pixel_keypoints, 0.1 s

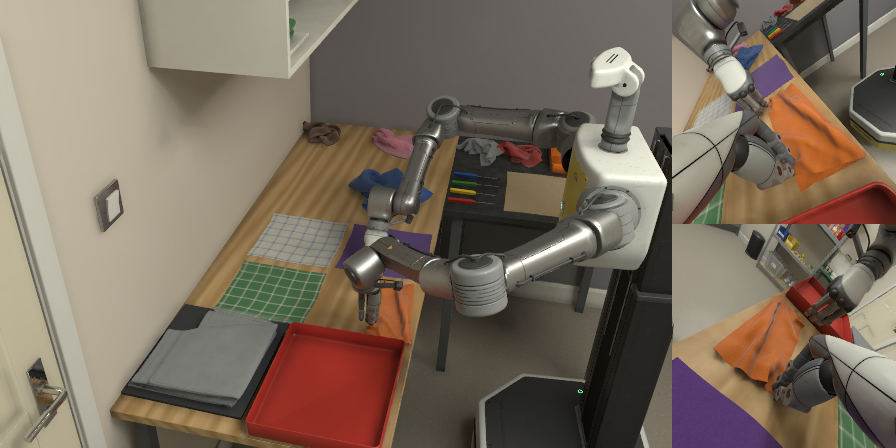R 113 162 1974, -9 80 59, -15 58 -80, 0, tips 18 45 134, 24 53 135, 7 54 134, -11 51 131. L 93 247 1777, -1 91 41, -15 40 -90, 0, tips 18 -45 134, 25 -56 135, 7 -54 135, -11 -55 131. Base. Camera 1195, 0 -85 -53

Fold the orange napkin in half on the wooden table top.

R543533500538577500537584500t501513495i498491497m500499499r500500500 L536580500t500497499i500502500m500501500r500500500 B500500500
